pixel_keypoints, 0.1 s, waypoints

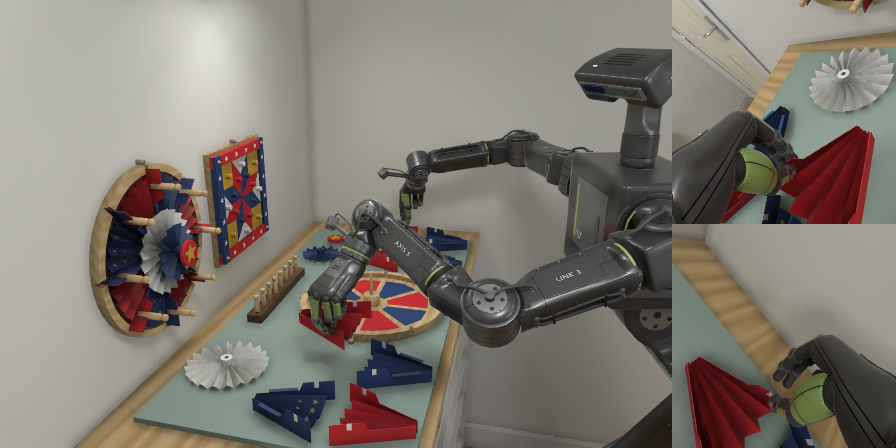R 222 -18 1847, 2 95 32, -5 -32 95, 15, tips 15 31 124, 24 62 125, 6 61 125, -10 40 66, -22 39 60. L -15 196 1133, 2 95 32, 76 -22 61, 0, tips 15 -41 124, 24 -52 125, 7 -52 125, -10 -40 59, -21 -39 54. Base. Camera 1511, -3 -95 -32

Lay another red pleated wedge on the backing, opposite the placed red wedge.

R570435501570494498568486503t500500499i500500500m500500500r500500500l500500500 L495546517500629515492633517t501488495i499505498m499505497r500499499l500500499 B500500500
